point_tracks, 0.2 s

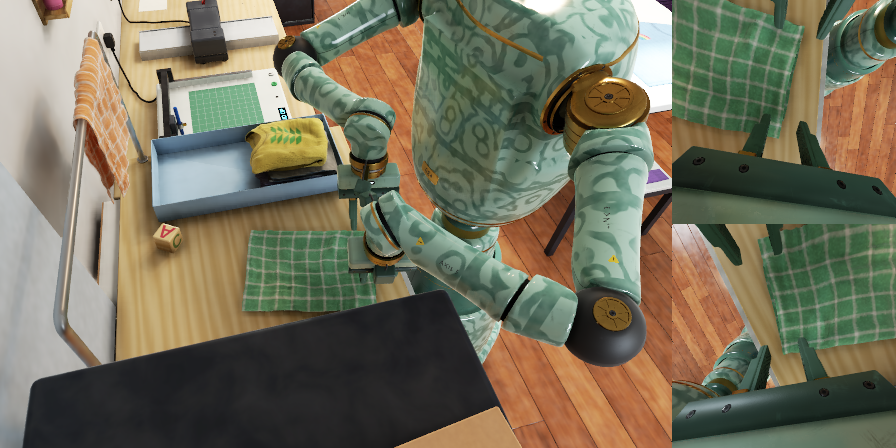R 60 -3 964, 1 80 60, -100 5 -4, 39. L 73 92 883, -2 45 89, 100 -3 4, 37. Base. Camera 795, 1 -64 -76
0: (367.3, 168.4, 0.892)
1: (380.5, 220.7, 0.965)
2: (350.6, 222.1, 0.963)
10: (382.9, 247.2, 0.776)
11: (391.5, 273.8, 0.885)
12: (359.8, 275.0, 0.882)
base: (0.000, 0.000, 0.000)

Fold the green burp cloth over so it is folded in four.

0: (367.0, 168.6, 0.892)
1: (380.3, 220.9, 0.966)
2: (350.4, 222.3, 0.963)
10: (383.3, 247.3, 0.778)
11: (391.8, 273.9, 0.886)
12: (360.1, 275.1, 0.884)
